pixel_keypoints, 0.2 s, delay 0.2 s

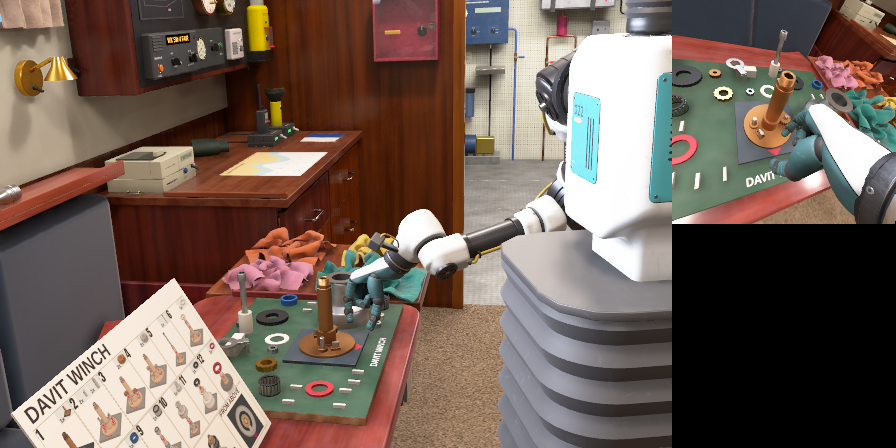R 49 190 1425, -16 98 7, -67 -16 72, 26, tips 15 19 125, 15 75 126, 7 44 74, -10 40 66, -22 39 59. Base. Camera 677, -4 -96 -28

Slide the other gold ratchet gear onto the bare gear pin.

R509531443520626453497620452t500500500i500500500m500500500r500500500l500500500 B500500500
